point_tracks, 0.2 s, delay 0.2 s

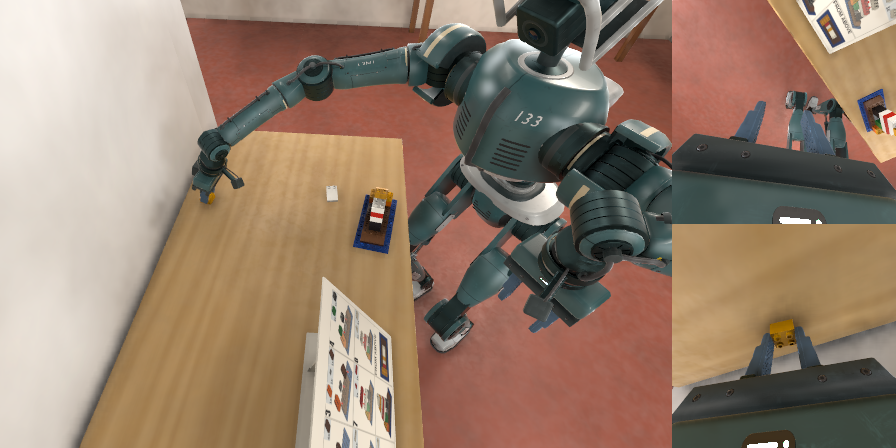R -371 -86 1052, -35 51 78, -25 76 -61, 30. L 283 128 553, -2 60 80, -53 -68 50, 50. Base. Camera 815, 2 -61 -79
0: (210.2, 167.1, 0.958)
1: (210.7, 187.2, 1.067)
2: (202.6, 199.5, 1.037)
10: (562.3, 267.2, 0.458)
11: (503.4, 289.3, 0.571)
12: (539.9, 326.3, 0.536)
base: (0.000, 0.000, 0.000)

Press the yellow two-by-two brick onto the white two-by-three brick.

0: (215.2, 159.1, 0.924)
1: (213.4, 183.6, 1.026)
2: (209.7, 188.5, 1.014)
10: (562.4, 267.3, 0.458)
11: (503.5, 289.3, 0.571)
12: (540.0, 326.3, 0.536)
